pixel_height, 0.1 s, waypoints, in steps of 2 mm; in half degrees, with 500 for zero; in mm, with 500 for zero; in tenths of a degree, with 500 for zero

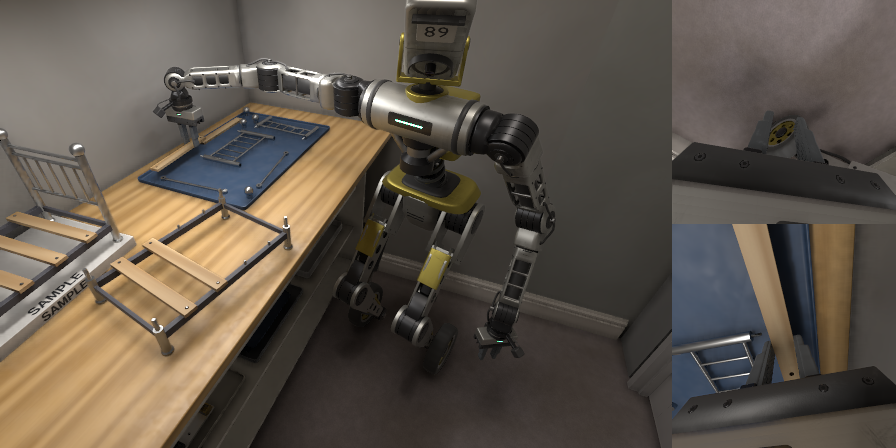R -490 576 1190, 0 100 0, -93 0 36, 28. L 491 1080 703, 0 100 0, -99 0 -12, 30. Base. Camera 1430, 0 62 79, 100 0 0

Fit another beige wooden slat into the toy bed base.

R192144432500501500472 L486354175500501500500 B500500500
